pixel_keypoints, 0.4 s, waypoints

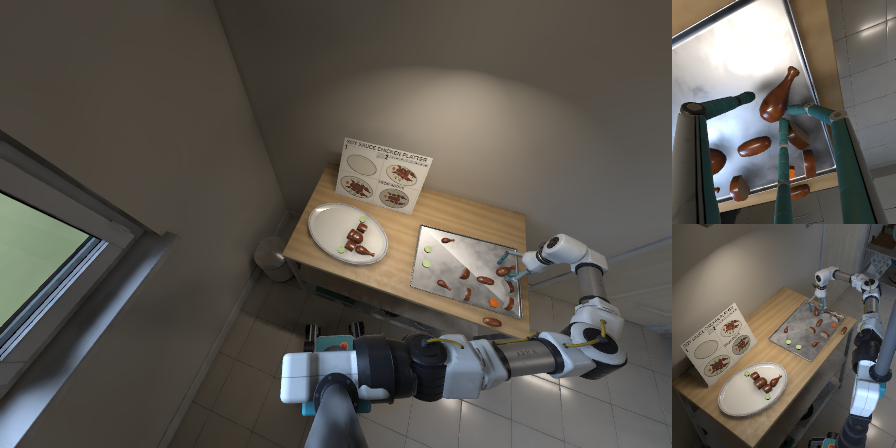R 760 222 1022, 1 49 87, 35 82 -46, 42, tips 0 -56 200, 11 6 200, -11 6 199. Base. Camera 1037, -1 -49 -87

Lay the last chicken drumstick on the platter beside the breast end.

R686559513662561515673583509t500500500i501500500m500500500 B500500500
